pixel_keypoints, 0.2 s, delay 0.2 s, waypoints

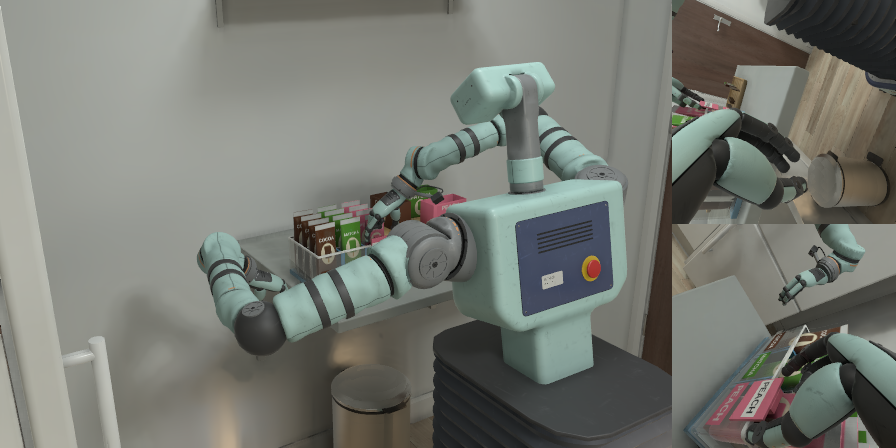R 105 28 1669, -12 83 54, -86 18 -47, 38, tips 13 5 104, 12 74 105, 5 37 62. L -140 185 1537, 0 76 65, -96 19 -22, 13, tips 12 -27 104, 21 -53 105, 5 -52 105. Base. Camera 701, -2 -94 -33

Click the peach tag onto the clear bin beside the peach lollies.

R551455501t501501500i500499500m500500500 L432566500427626500445620501t500500500i500500500m500500500 B500500499
